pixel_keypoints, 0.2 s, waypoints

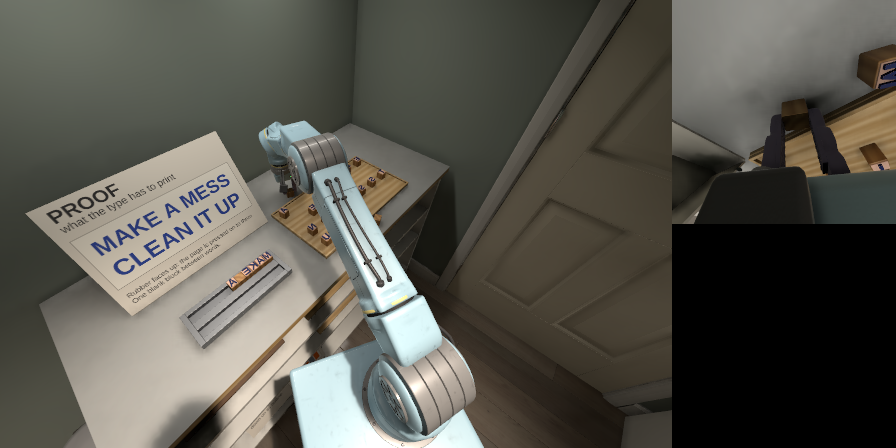R -174 -117 922, 0 66 75, 92 -30 26, 25. Head -18 49. Camera 645, 0 -66 -75

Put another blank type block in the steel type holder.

R444403495446448499451446492
